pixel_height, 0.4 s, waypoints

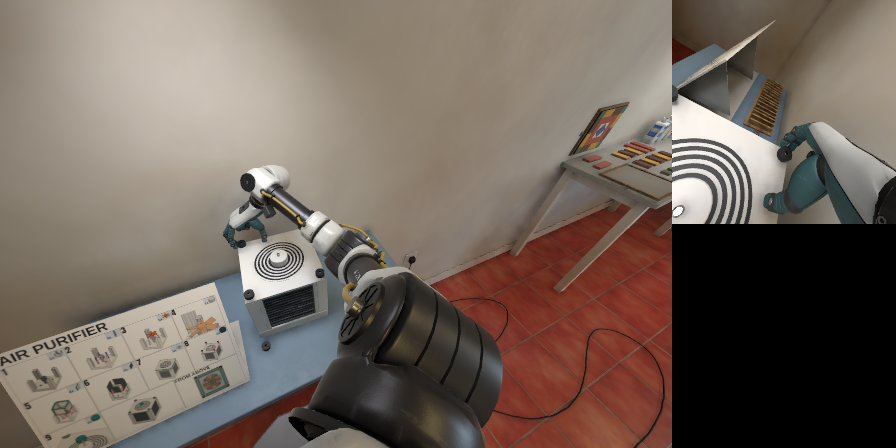R -265 571 550, 0 100 0, -97 0 -22, 71, tips 15 4 125, 24 89 126, 6 91 125, -10 40 66, -22 39 59. Base. Head -64 42. Camera 795, 0 67 74, 100 0 0

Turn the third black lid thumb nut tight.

R247240224500498500492t500504500i500496500m500494500r500500500l500500500 B500500500 E501500
